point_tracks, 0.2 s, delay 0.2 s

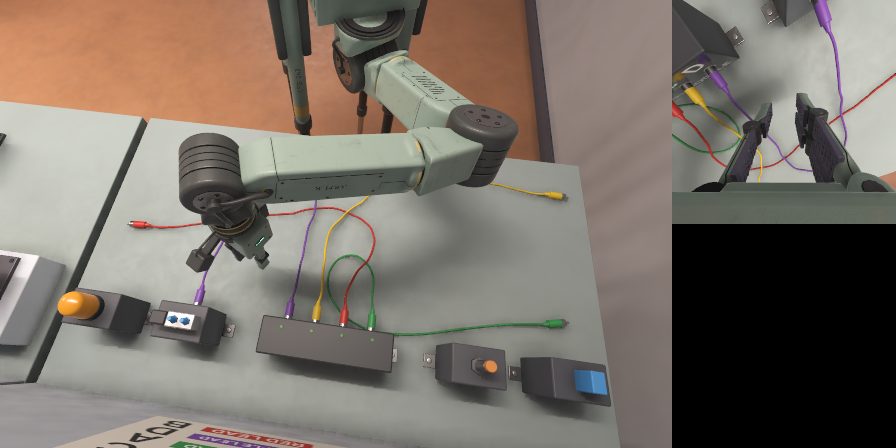R -146 53 592, -4 44 90, -80 -55 24, 30. Base. Camera 677, -1 -38 -93
0: (236.9, 223.7, 0.484)
1: (263.0, 261.6, 0.586)
2: (241.9, 245.3, 0.598)
base: (0.000, 0.000, 0.000)

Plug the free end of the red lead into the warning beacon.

0: (181.4, 203.3, 0.500)
1: (211.1, 245.4, 0.601)
2: (198.5, 224.3, 0.616)
